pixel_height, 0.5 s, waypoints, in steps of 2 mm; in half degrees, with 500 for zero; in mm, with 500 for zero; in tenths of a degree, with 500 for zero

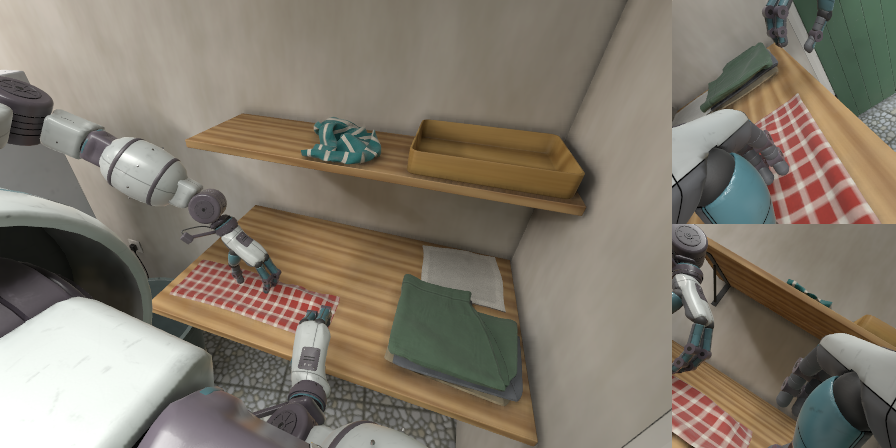R -30 613 439, 11 71 70, 12 -71 70, 43, tips 21 26 153, 30 90 155, 6 90 154. L -223 666 657, 1 100 0, -95 1 32, 68, tips 21 -14 153, 30 -102 155, 5 -102 155. Base. Camera 1504, 1 57 82, 100 -2 0

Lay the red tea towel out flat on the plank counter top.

R316336445500500500501t500500500i500499499m500499500 L254290400500500500501t500500500i500500500m500500500 B500500500
